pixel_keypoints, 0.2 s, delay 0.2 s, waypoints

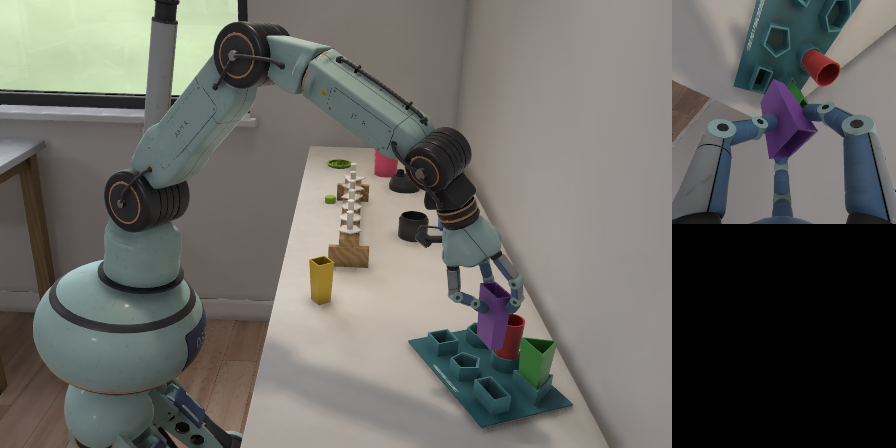R 246 121 1011, 40 85 35, 88 -46 12, 42, tips 0 -17 144, 32 14 146, -32 14 146. Base. Camera 673, 3 -93 -38

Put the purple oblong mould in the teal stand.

R640523474652631478677609479t500505498i481496494m519495494 B500500500
